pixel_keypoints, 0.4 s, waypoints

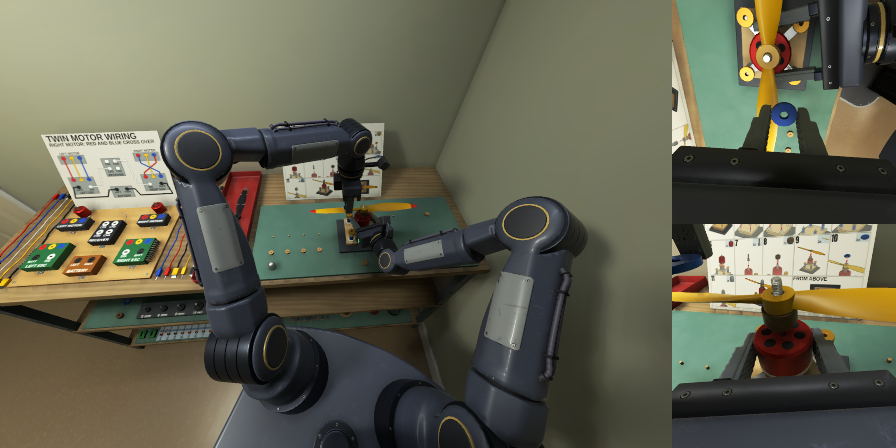R 90 -21 781, -32 -56 77, 94 -26 20, 57. L 38 -58 688, 0 62 78, 7 78 -62, 28. Base. Head 20 52. Camera 716, 0 -62 -79

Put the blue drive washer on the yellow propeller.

R540521500515493501534486499 L531419535528468544527461518 B500500500 E499500
